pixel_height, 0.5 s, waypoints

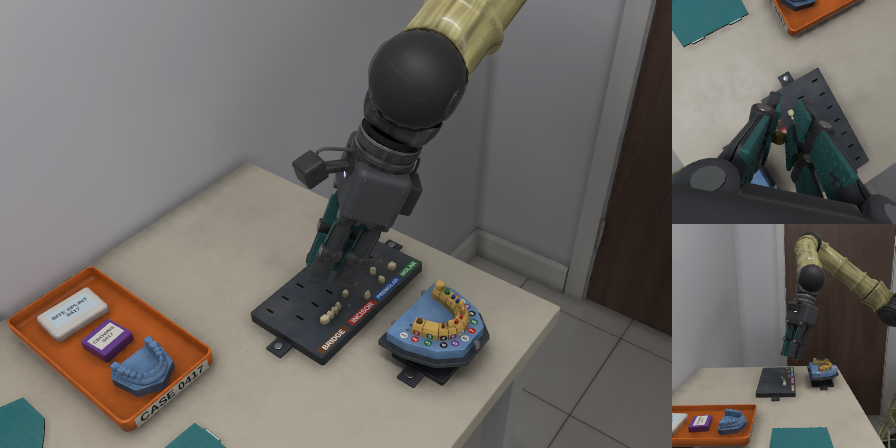R -34 506 553, -38 92 -3, -7 0 100, 15. Base. Camera 635, -4 63 77, 100 6 0

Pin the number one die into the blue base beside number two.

R377270127500551500494 B500500500
